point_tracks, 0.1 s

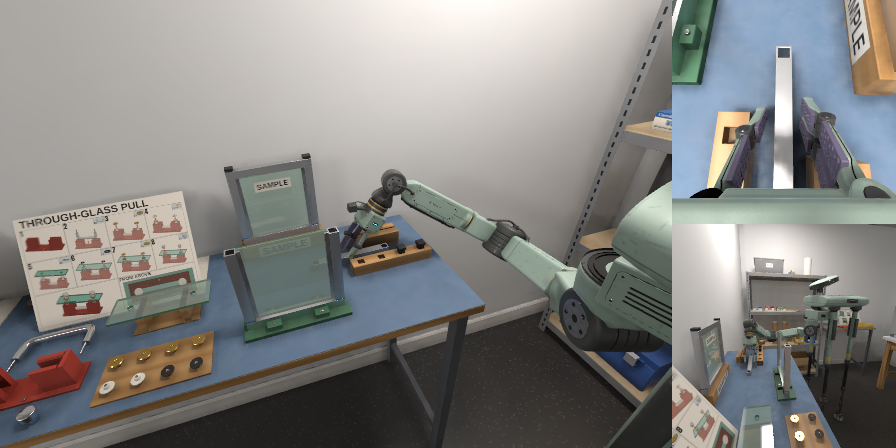R 39 78 968, -51 81 29, -29 -48 83, 42. Base. Camera 616, -8 -85 -52
0: (368.6, 216.6, 0.933)
1: (350.9, 253.7, 0.942)
2: (344.4, 242.8, 0.994)
base: (0.000, 0.000, 0.000)

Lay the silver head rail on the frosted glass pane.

0: (367.0, 220.2, 0.938)
1: (349.4, 257.1, 0.947)
2: (343.0, 246.0, 0.998)
